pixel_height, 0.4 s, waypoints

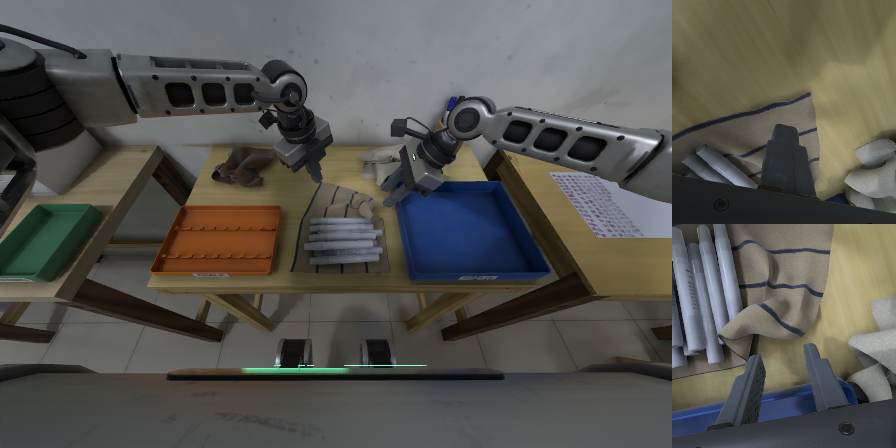R 120 388 343, -47 88 0, 1 0 100, 36. L -46 379 390, 18 98 6, 70 -17 69, 0. Base. Head 0 56. Camera 439, 0 83 56, 100 0 0

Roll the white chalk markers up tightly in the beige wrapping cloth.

R387193051 L320176044498467505500 B500500500 E499499
